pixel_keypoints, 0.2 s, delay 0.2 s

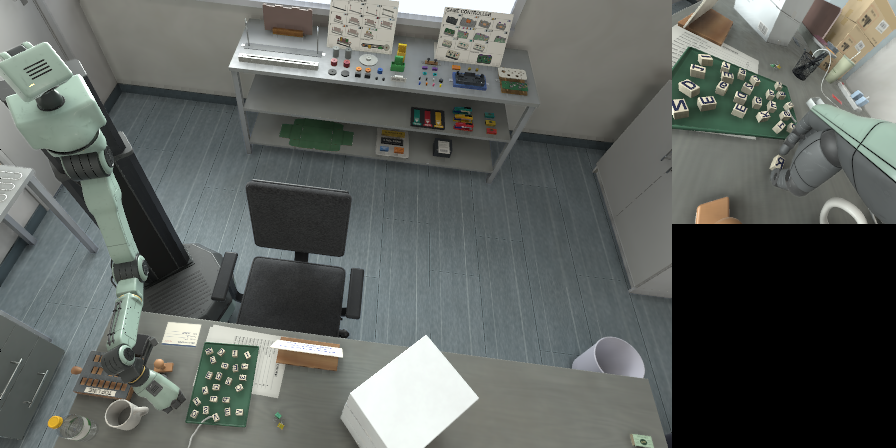R -538 572 1356, -5 54 84, 81 51 -28, 14, tips 19 33 148, 21 79 150, 8 53 89, -13 49 80. Base. Camera 1500, 5 -55 -84

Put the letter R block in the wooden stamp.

R328742503337749501342757503t500501500i499499500m500500500r500500500 B500500500
